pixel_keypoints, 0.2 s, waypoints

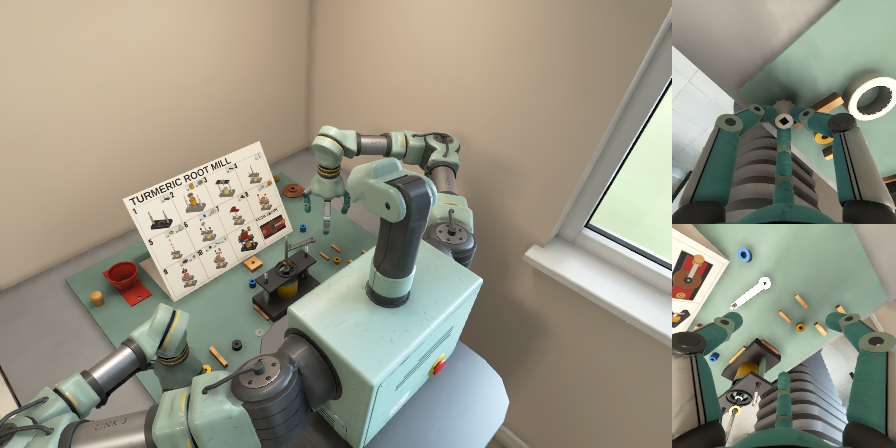R -28 -23 1262, -6 74 67, 87 37 -33, 102, tips 0 -59 147, 51 30 147, -51 30 146. L -330 370 977, -6 75 66, -61 -56 57, 18, tips 0 18 146, 15 -9 147, -14 -8 146. Base. Camera 986, 6 -74 -67

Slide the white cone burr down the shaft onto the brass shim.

R492436500472476499507497502t500500500i500500500m500500500 L369619502374664497378674507t500488495i488508493m513508493 B500500500
